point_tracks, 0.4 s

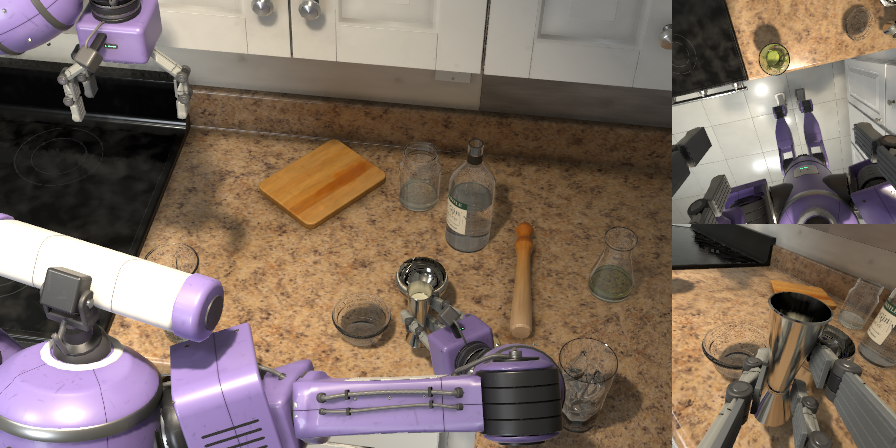R 140 152 1864, -43 -35 83, 88 -35 31, 28. L -279 -158 1550, 1 71 70, 99 10 -13, 128. Camera 1521, -1 -71 -70
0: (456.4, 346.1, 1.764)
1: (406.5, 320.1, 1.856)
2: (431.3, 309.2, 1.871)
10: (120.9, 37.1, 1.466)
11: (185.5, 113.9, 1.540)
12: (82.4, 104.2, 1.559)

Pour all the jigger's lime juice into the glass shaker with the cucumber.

0: (436.2, 302.4, 1.723)
1: (384.8, 279.1, 1.813)
2: (404.4, 269.5, 1.827)
10: (120.7, 37.1, 1.466)
11: (185.4, 113.9, 1.540)
12: (82.3, 104.2, 1.559)
